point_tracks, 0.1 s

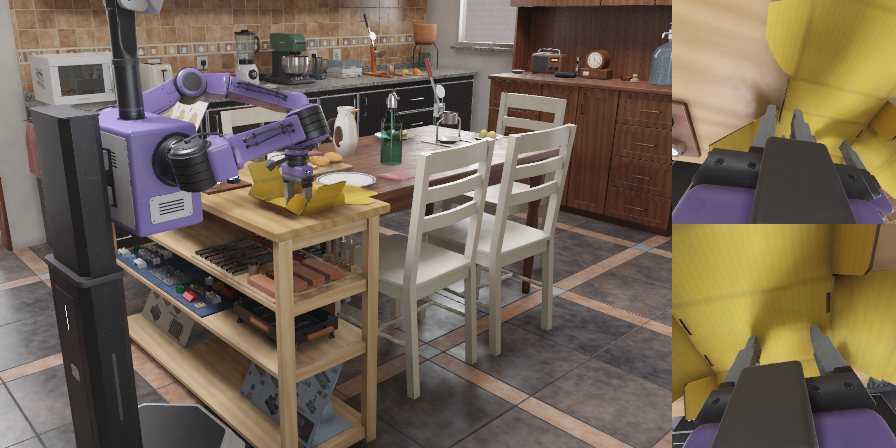R -113 -60 1943, 1 95 32, 66 23 -71, 72. L -125 -167 2074, -2 96 30, 67 23 -70, 24. Base. Camera 571, -1 -95 -32
0: (296.0, 164.2, 1.905)
1: (288.1, 200.0, 1.976)
2: (307.0, 206.3, 1.910)
10: (296.1, 134.0, 2.039)
11: (300.5, 172.3, 2.059)
12: (291.9, 170.0, 2.090)
base: (0.000, 0.000, 0.000)

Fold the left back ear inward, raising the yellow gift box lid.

0: (295.8, 168.1, 1.909)
1: (287.9, 204.2, 1.978)
2: (307.3, 210.1, 1.912)
10: (298.9, 134.8, 2.047)
11: (304.3, 173.0, 2.068)
12: (295.0, 170.4, 2.101)
